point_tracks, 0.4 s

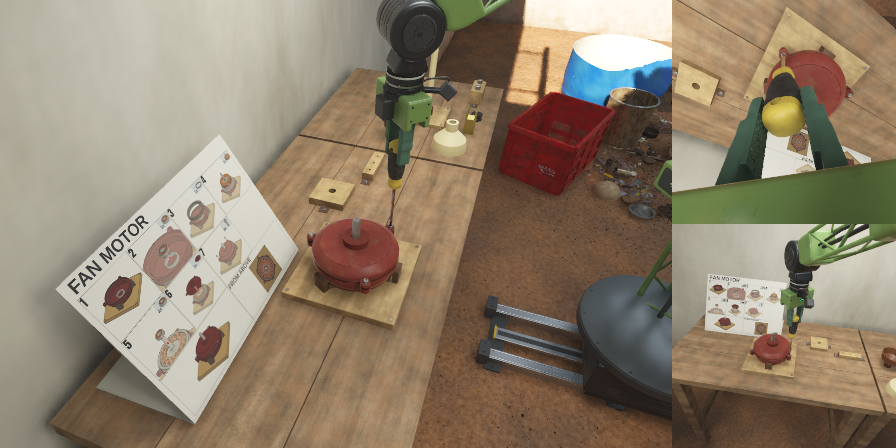R 113 -123 885, 0 76 65, 40 59 -70, 32. Base. Camera 728, 0 -76 -65
0: (401.7, 97.0, 0.807)
1: (389.1, 150.4, 0.903)
2: (402.9, 164.2, 0.867)
base: (0.000, 0.000, 0.000)

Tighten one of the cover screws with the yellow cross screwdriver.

0: (401.8, 95.1, 0.805)
1: (393.0, 153.1, 0.889)
2: (399.0, 158.2, 0.876)
